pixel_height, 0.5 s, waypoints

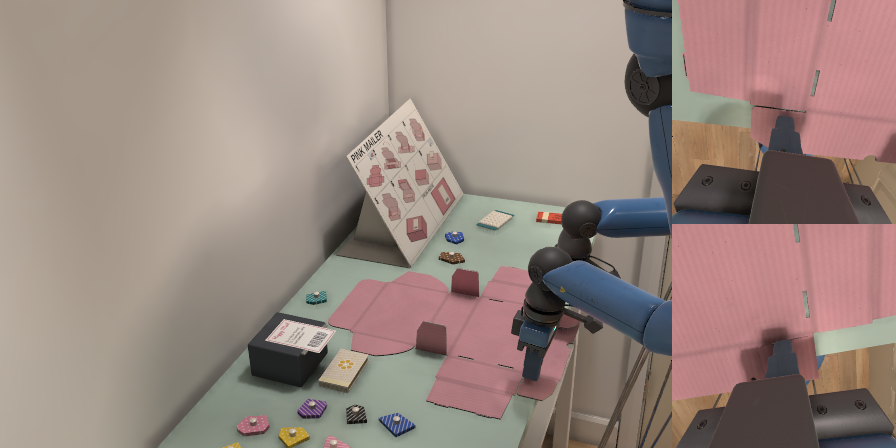R 391 942 1401, -16 98 8, 43 -1 90, 0. L 304 936 1205, -8 100 5, 47 0 88, 0. Base. Camera 964, -3 45 89, 100 6 0

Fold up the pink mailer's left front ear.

R552316011500500500501 L527398010493510487501 B500500500
